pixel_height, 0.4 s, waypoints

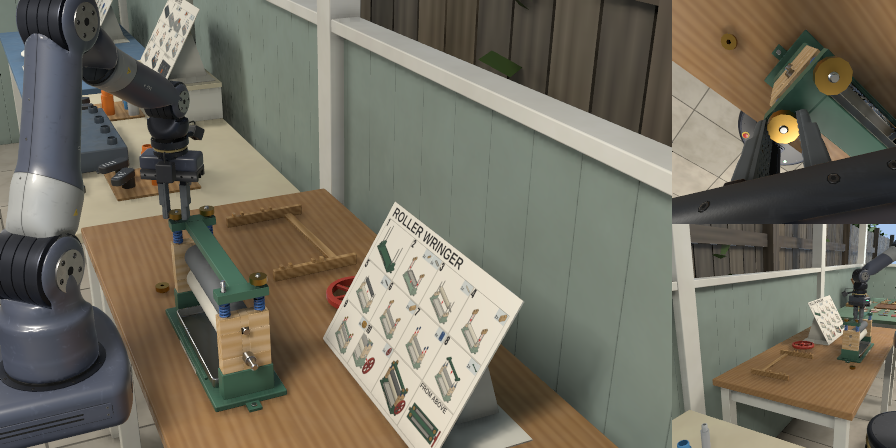R -313 667 1566, 0 100 0, 99 0 -16, 27. Base. Camera 898, 0 41 91, 100 1 0

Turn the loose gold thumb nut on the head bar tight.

R175211230500500500512 B500500500
